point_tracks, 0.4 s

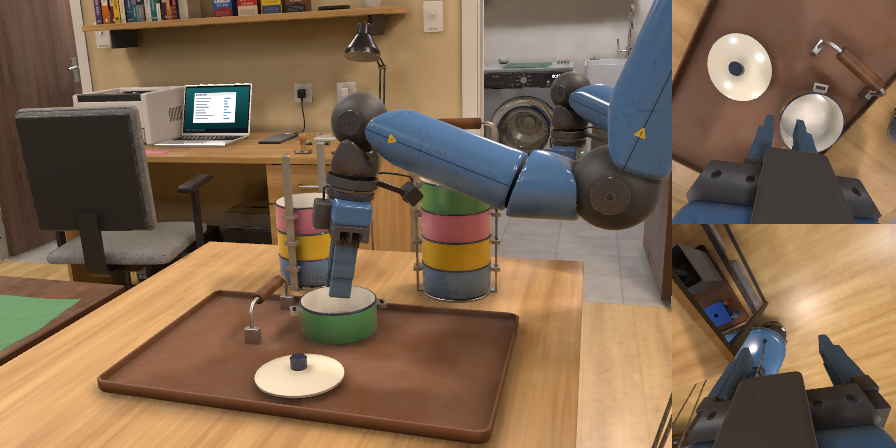R 458 -37 1422, 5 96 27, 54 -25 81, 94. L 4 82 983, -12 96 24, -11 -26 96, 30. Base. Camera 436, -5 -96 -27
0: (568.0, 144.5, 1.390)
1: (557.7, 211.4, 1.376)
2: (573.8, 198.1, 1.468)
10: (348.9, 197.5, 0.953)
11: (335.6, 276.6, 1.007)
12: (339.9, 288.9, 0.959)
base: (0.000, 0.000, 0.000)

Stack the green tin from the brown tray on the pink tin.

0: (568.1, 144.5, 1.390)
1: (557.8, 211.4, 1.376)
2: (573.8, 198.1, 1.467)
10: (349.1, 204.4, 0.956)
11: (336.0, 282.9, 1.009)
12: (340.0, 295.4, 0.962)
